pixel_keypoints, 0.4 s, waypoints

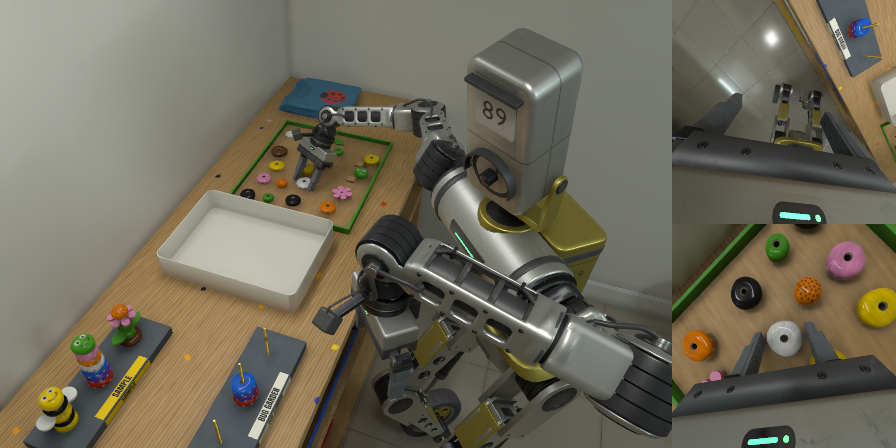R -93 -124 1654, -39 85 36, -64 -53 56, 57. L 59 179 785, 0 73 69, -33 -65 69, 110. Base. Camera 1069, 1 -73 -69

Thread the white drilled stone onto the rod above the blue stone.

R483380500473443503462428497 B500500500
